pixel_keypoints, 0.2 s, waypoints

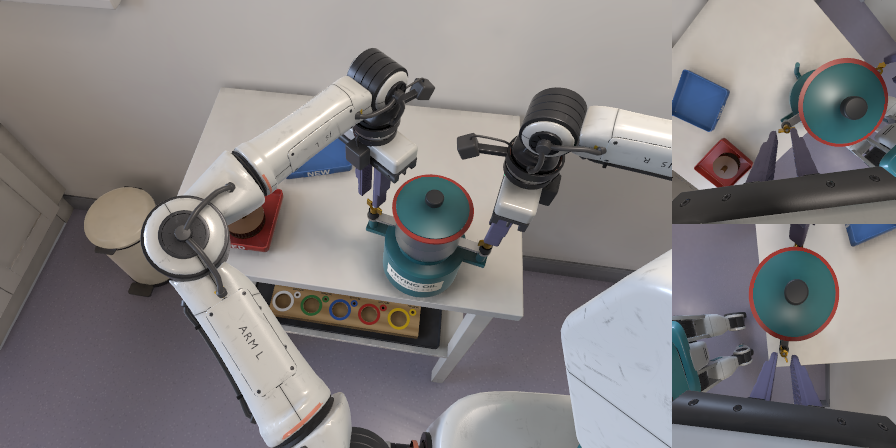R 260 10 762, 5 49 87, 38 -82 43, 24. L 63 -54 813, 4 49 87, 68 62 -38, 24. Base. Camera 890, -5 -49 -87

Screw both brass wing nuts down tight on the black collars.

R678447502659525500655490503 L538388500548457505523447495
